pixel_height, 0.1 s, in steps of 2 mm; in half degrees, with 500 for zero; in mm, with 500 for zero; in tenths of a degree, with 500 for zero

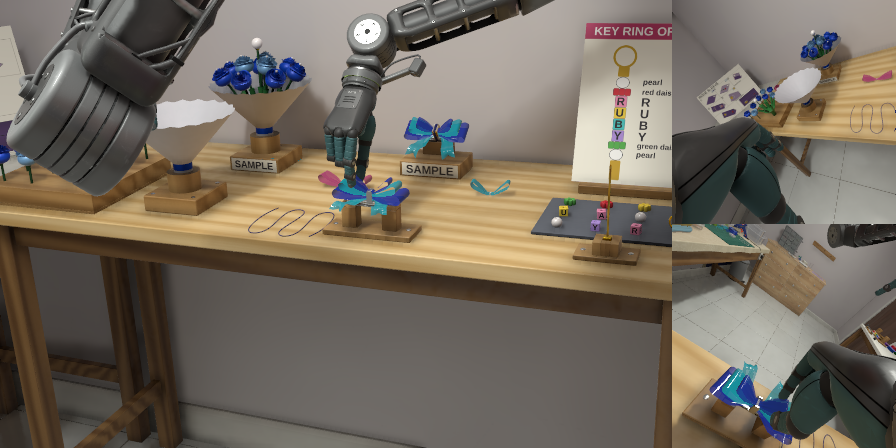R 6 453 1456, -2 100 -1, -45 -2 -89, 7, tips 15 31 124, 16 63 126, 7 44 66, -10 42 58. L -275 284 1247, 0 100 0, 38 0 -93, 96, tips 15 12 123, 21 -106 124, 4 -106 125, -13 -107 122. Base. Camera 1348, -2 34 94, 100 6 0

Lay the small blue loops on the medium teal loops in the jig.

R355174448500500500493t500505499i500495499m500500500r500500500 L141111532t500500500
